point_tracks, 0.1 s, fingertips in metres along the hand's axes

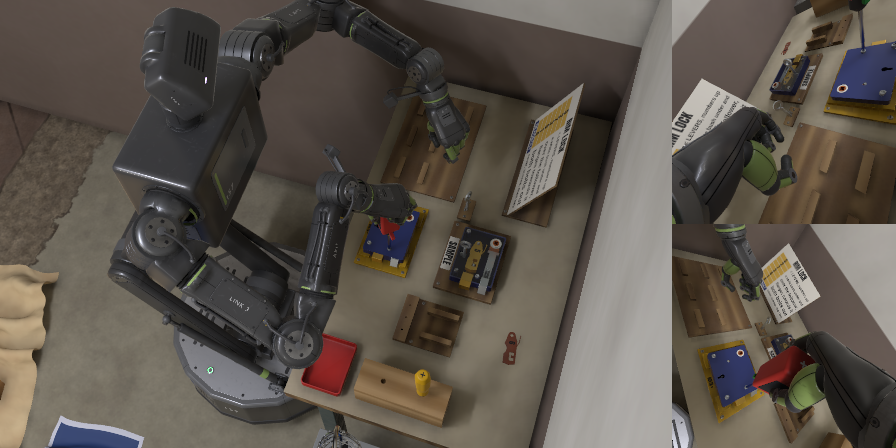R 111 -18 1766, 7 47 88, 95 -31 9, 36, tips 14 21 124, 23 71 125, 6 72 125, -10 43 56, -22 42 51. L 247 -167 1957, 7 46 88, -50 -75 43, 11, tips 18 -29 106, 18 -66 108, 6 -43 74, -10 -40 66, -21 -39 60. Base. Camera 1755, -7 -47 -88
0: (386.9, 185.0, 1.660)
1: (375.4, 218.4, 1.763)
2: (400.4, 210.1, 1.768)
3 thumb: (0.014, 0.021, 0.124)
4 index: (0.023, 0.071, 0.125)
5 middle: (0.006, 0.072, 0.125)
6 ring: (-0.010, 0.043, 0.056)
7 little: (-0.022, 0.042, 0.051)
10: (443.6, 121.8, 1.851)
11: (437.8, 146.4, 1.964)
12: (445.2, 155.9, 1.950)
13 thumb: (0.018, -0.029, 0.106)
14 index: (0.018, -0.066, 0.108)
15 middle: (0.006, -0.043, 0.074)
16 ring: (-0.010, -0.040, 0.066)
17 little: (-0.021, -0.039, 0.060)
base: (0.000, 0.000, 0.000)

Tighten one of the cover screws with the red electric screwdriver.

0: (387.0, 186.7, 1.664)
1: (378.7, 218.7, 1.768)
2: (397.1, 212.8, 1.772)
3 thumb: (0.019, 0.056, 0.112)
4 index: (0.022, 0.053, 0.120)
5 middle: (0.006, 0.054, 0.119)
6 ring: (-0.011, 0.043, 0.056)
10: (443.6, 121.8, 1.851)
11: (437.7, 146.3, 1.964)
12: (445.2, 156.0, 1.950)
13 thumb: (0.018, -0.028, 0.107)
15 middle: (0.006, -0.044, 0.074)
17 little: (-0.022, -0.039, 0.059)
